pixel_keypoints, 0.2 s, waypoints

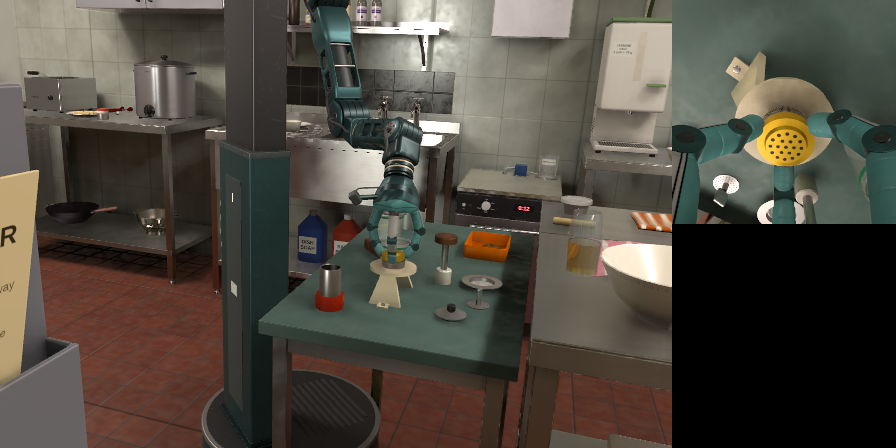R 118 59 1255, -3 96 26, 18 -25 95, 41, tips 0 -27 152, 26 15 152, -25 15 152. Base. Camera 1278, 3 -96 -26

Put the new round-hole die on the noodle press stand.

R559457501556547506557537495t500520491i475488488m526490488 B500500500
